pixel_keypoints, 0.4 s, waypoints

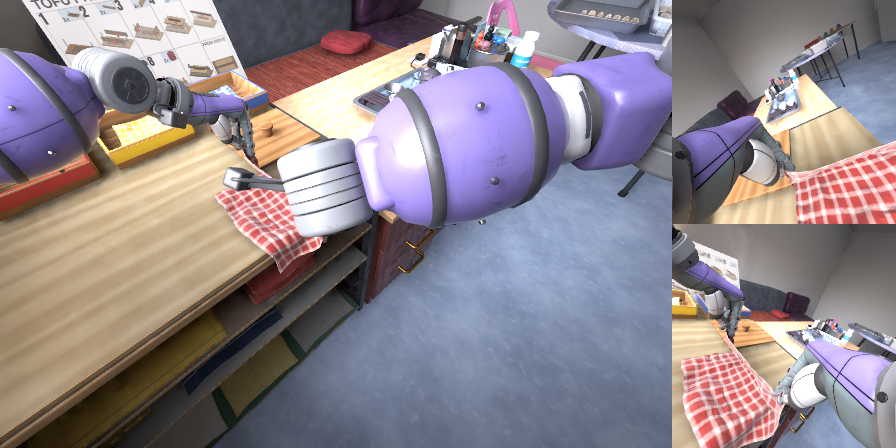R -38 -38 467, -21 44 87, 25 -84 48, 0, tips 12 45 124, 21 48 125, 4 51 127, -13 47 122. L -171 -142 555, 17 55 82, -54 74 -39, 0, tips 13 -53 120, 23 -49 125, 3 -53 128, -13 -47 122. Base. Head 0 50. Camera 437, 0 -64 -77

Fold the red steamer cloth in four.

R471433492462496506466480503t509540474i497476487m501484491r500501500 L363332497398414505404403503t508471480i495525486m503518490r500499500 B500500500 E500500
